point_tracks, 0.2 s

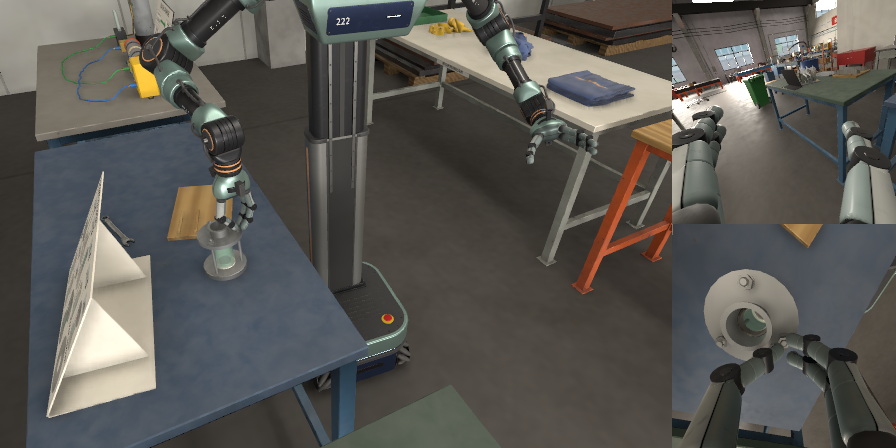R -238 0 1126, 0 80 60, 71 -43 57, 1, tips 0 -9 145, 12 10 147, -12 10 146. L 563 -178 1172, -5 66 -75, -96 18 22, 126, tips 0 75 145, 12 -74 147, -12 -74 147. Base. Camera 808, 0 -80 -60
0: (229.4, 180.4, 1.054)
1: (232.5, 224.9, 1.120)
2: (239.9, 221.1, 1.132)
3: (0.000, -0.009, 0.145)
4: (0.012, 0.010, 0.147)
5: (-0.012, 0.010, 0.146)
10: (546.1, 127.7, 1.263)
11: (529.3, 157.9, 1.188)
12: (591.4, 145.4, 1.156)
13: (0.000, 0.075, 0.145)
14: (0.012, -0.074, 0.147)
15: (-0.012, -0.074, 0.147)
base: (0.000, 0.000, 0.000)

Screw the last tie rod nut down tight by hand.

0: (229.9, 178.4, 1.054)
1: (234.5, 223.4, 1.119)
2: (238.9, 218.8, 1.134)
3: (0.000, -0.001, 0.142)
4: (0.012, 0.000, 0.143)
10: (546.1, 127.6, 1.263)
11: (529.3, 157.8, 1.189)
12: (591.4, 145.3, 1.156)
